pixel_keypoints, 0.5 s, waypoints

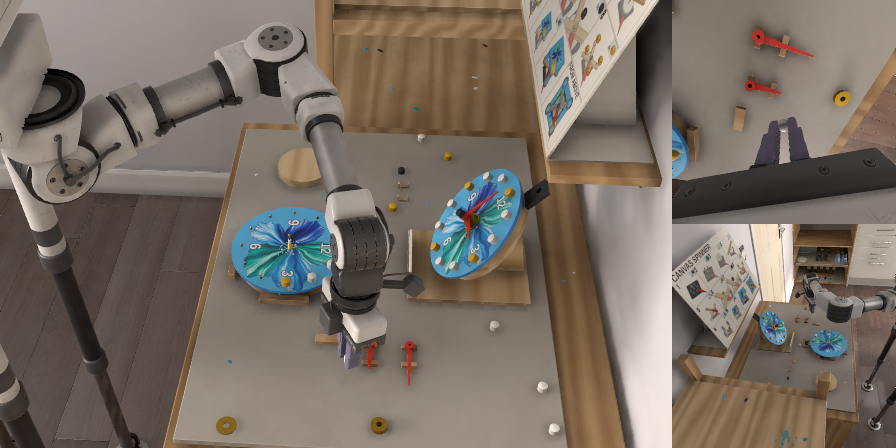R 19 192 1266, -5 74 67, 43 62 -65, 13. Base. Camera 1089, -1 -72 -70

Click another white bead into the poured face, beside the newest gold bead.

R468529543463606537468620543
